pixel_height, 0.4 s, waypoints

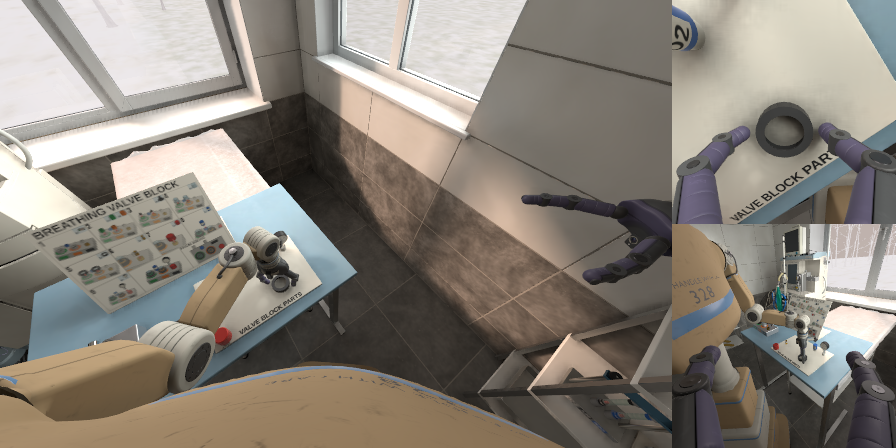R 321 259 191, -98 19 6, 8 12 99, 126, tips 0 -74 146, 0 74 147. L -187 702 310, 0 100 0, 100 0 -8, 71, tips 0 44 146, 0 -43 147. Base. Camera 729, 0 78 62, 100 0 0

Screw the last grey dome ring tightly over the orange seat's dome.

R559231469500500500500 L279282024500500500493t500495500i500505500 B500500500
